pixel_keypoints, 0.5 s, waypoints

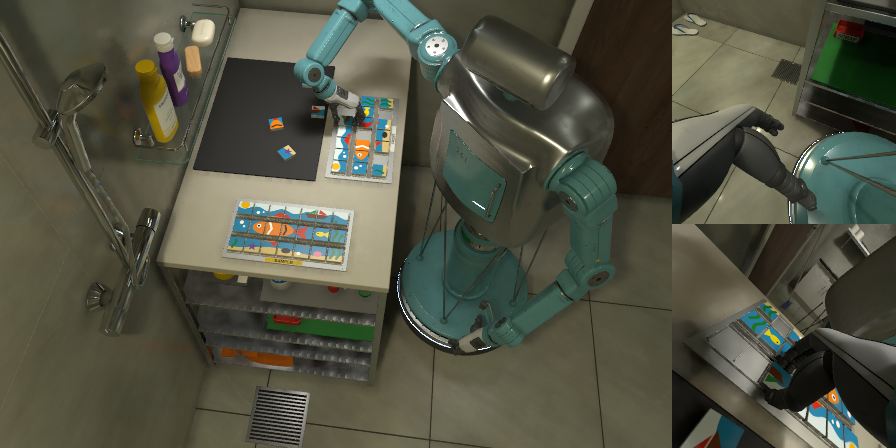R 32 -316 1863, 1 54 84, 100 8 -6, 35, tips 15 21 124, 21 71 126, 4 71 125. L 394 324 1868, 5 -15 99, 69 -71 -14, 96, tips 15 12 123, 21 -106 124, 4 -106 125. Base. Camera 2219, 0 -54 -84

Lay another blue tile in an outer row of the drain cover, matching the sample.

R510298498499340498521342498t500497500i500503500m500502500 L634678500 B500500500
